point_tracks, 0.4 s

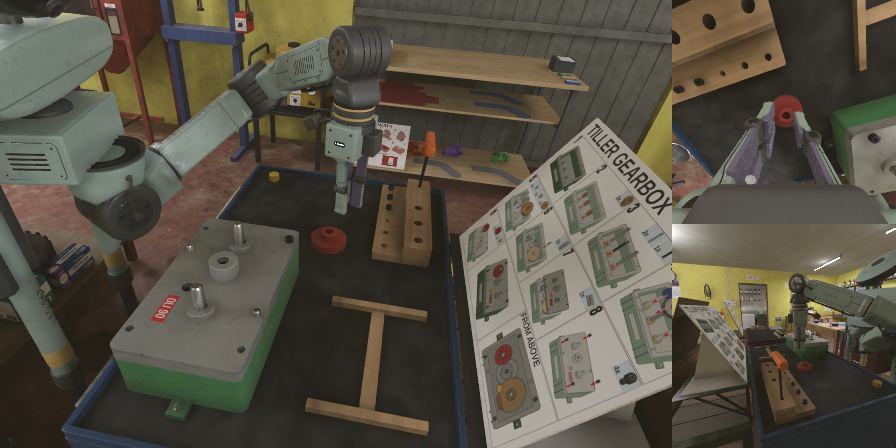R 18 -43 708, -6 81 58, -47 49 -74, 24. Base. Camera 480, 6 -81 -58
0: (350.8, 134.4, 0.638)
1: (350.4, 193.1, 0.724)
2: (339.2, 204.1, 0.692)
base: (0.000, 0.000, 0.000)

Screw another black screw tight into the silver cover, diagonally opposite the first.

0: (382.9, 135.5, 0.711)
1: (376.0, 187.8, 0.799)
2: (374.8, 199.3, 0.763)
